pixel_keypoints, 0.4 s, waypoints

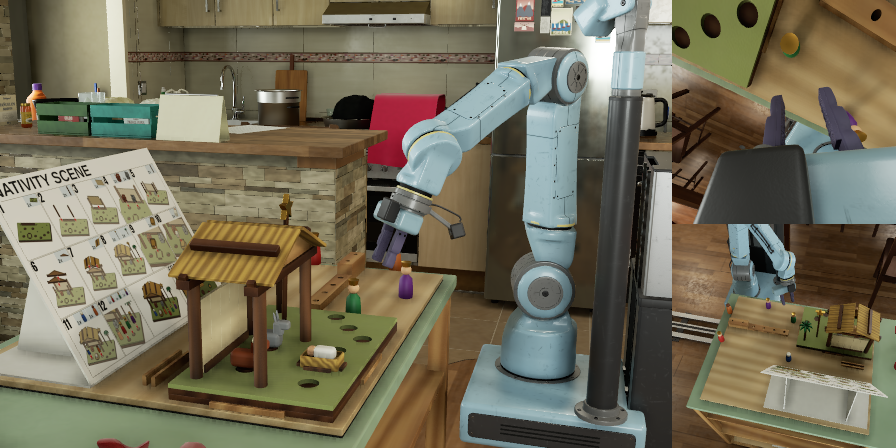R 87 58 1317, -37 93 6, -34 -19 92, 35. Base. Camera 446, 0 -98 -21

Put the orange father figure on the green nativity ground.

R584427621574523616553514606 B500500500
